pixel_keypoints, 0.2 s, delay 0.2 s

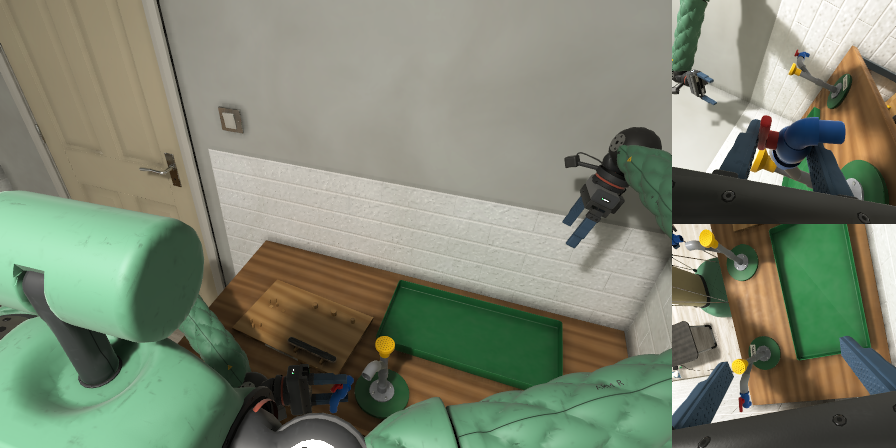R 531 14 983, -34 79 51, 38 -39 84, 110. L 14 374 991, 100 -6 -4, 7 90 42, 45. Camera 1854, -2 -80 -59

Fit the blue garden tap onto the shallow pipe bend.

R767442500 L468757509521761501517739498
